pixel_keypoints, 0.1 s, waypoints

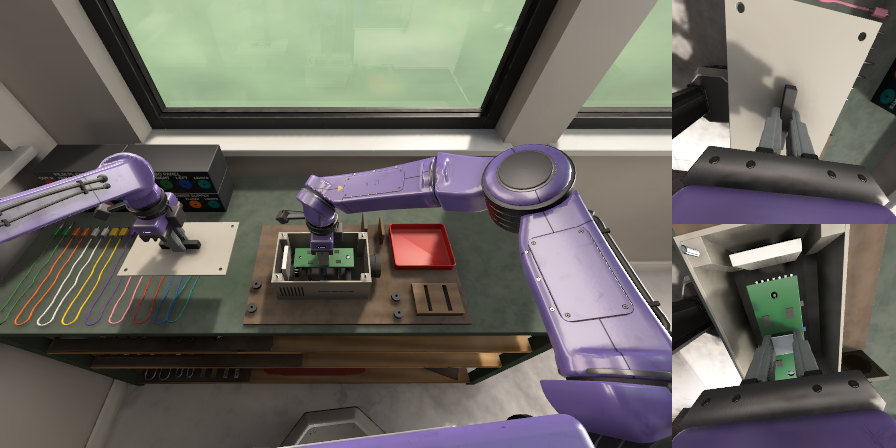R -31 78 721, 0 62 78, 0 -78 62, 27. L -366 45 663, 0 62 78, -1 -78 62, 13. Base. Head -6 52. Camera 727, 0 -62 -78

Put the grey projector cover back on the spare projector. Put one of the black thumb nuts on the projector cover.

R486505513488557514487538507 L319476499346520496342534502 E503500
